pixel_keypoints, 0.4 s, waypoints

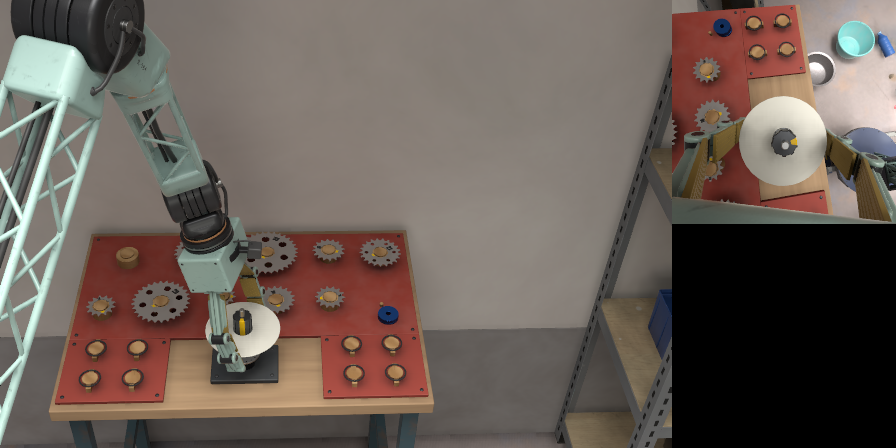R -168 211 1678, 22 78 59, -22 62 -75, 137. Base. Camera 1343, 3 -76 -65

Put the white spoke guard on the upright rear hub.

R393596501423624499399710502
